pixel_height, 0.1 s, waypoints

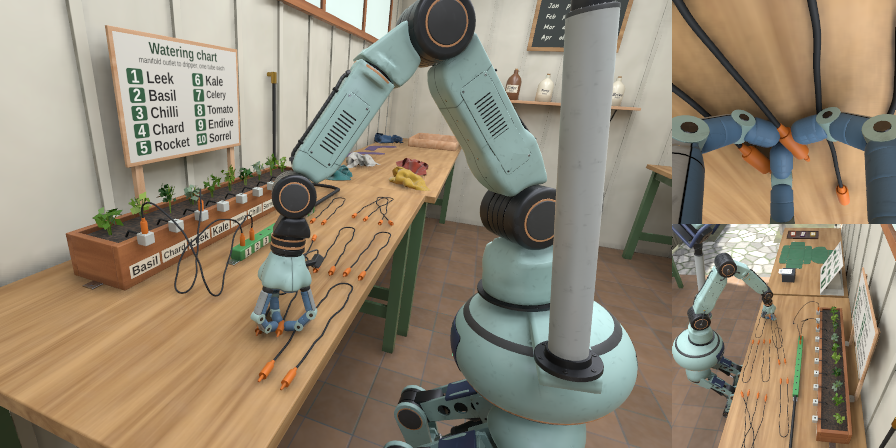R -81 419 559, -8 99 -13, 39 -9 -91, 11, tips 0 -12 130, 13 7 131, -12 4 131. Base. Camera 418, 2 35 94, 100 -6 0

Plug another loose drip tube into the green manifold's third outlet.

R278329000499499500489t500506496i488493492m511496492 B500500500
